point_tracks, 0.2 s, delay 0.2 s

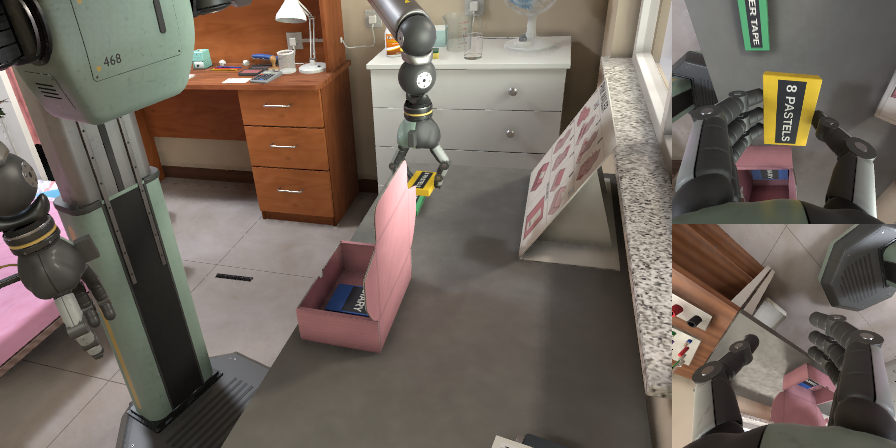R -337 148 768, 26 84 48, -41 -36 84, 58, tips 0 -39 145, 23 37 147, 0 37 147, -23 37 146. L 188 -99 1238, 10 86 50, 90 13 -41, 52, tips 0 40 145, 23 -29 146, 0 -30 146, -23 -30 146. Base. Camera 1439, -10 -86 -49
0: (48.0, 260.3, 0.711)
1: (92.8, 345.5, 0.735)
2: (90.7, 316.1, 0.801)
3: (0.000, -0.039, 0.145)
4: (0.023, 0.037, 0.147)
5: (0.000, 0.037, 0.147)
6: (-0.023, 0.037, 0.146)
10: (417.7, 127.9, 1.178)
11: (434.9, 180.2, 1.224)
12: (404.0, 177.1, 1.253)
13: (0.000, 0.040, 0.145)
14: (0.023, -0.029, 0.146)
15: (0.000, -0.030, 0.146)
16: (-0.023, -0.030, 0.146)
base: (0.000, 0.000, 0.000)

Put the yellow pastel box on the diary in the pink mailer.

0: (47.4, 259.2, 0.712)
1: (92.2, 344.4, 0.736)
2: (90.2, 315.0, 0.802)
3: (0.000, -0.040, 0.145)
6: (-0.023, 0.037, 0.147)
10: (376.5, 137.8, 1.140)
11: (392.5, 191.1, 1.189)
12: (367.6, 188.5, 1.211)
13: (0.000, 0.029, 0.144)
14: (0.023, -0.024, 0.145)
15: (0.000, -0.024, 0.145)
16: (-0.023, -0.024, 0.145)
